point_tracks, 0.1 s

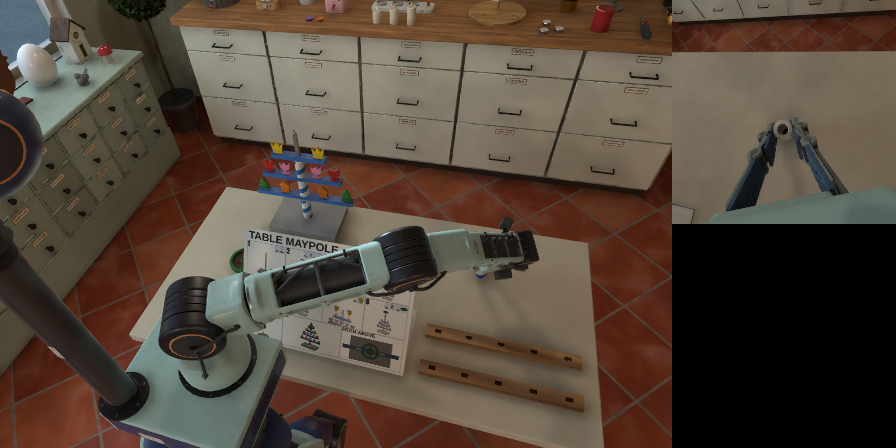R 397 111 1256, 4 21 98, 100 -9 -2, 25. Base. Camera 1065, -8 -69 -72
0: (496.0, 258.3, 1.139)
1: (474.4, 265.2, 1.257)
2: (491.3, 263.7, 1.256)
base: (0.000, 0.000, 0.000)

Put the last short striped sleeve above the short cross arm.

0: (496.2, 257.8, 1.138)
1: (479.2, 264.3, 1.255)
2: (486.7, 263.7, 1.255)
